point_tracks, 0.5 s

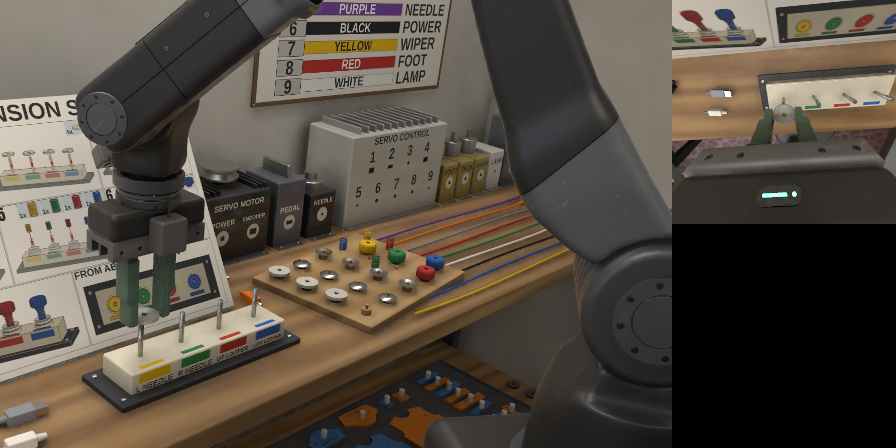R -200 89 852, -11 93 35, 67 -19 72, 29. Base. Camera 492, 11 -93 -34
0: (147.4, 199.7, 0.810)
1: (124.0, 313.8, 0.834)
2: (163.5, 301.4, 0.869)
base: (0.000, 0.000, 0.000)

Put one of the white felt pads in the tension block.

0: (144.8, 205.3, 0.816)
1: (127.2, 316.7, 0.844)
2: (155.8, 307.6, 0.870)
